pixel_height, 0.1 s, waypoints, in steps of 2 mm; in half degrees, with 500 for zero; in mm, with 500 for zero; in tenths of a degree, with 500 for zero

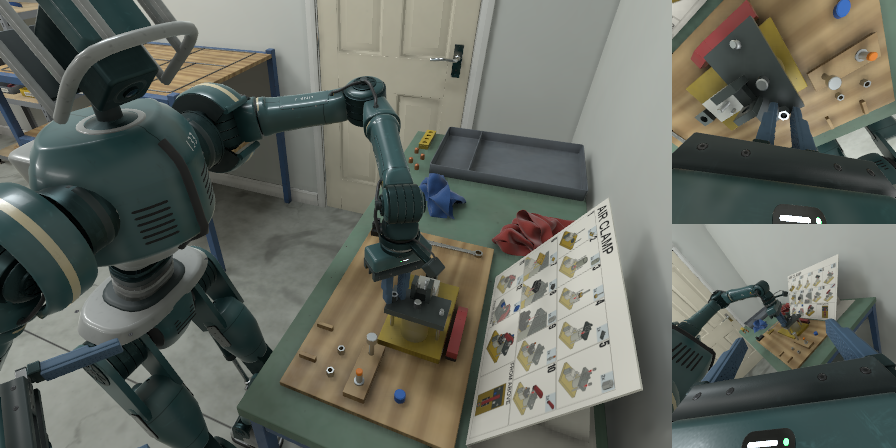R -235 394 231, 84 7 53, 49 30 -82, 110. L 95 574 543, 0 100 0, -94 0 -35, 19. Base. Camera 1542, -2 60 80, 100 3 0

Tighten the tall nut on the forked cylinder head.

R121398574 L394293484500422500500 B499500500
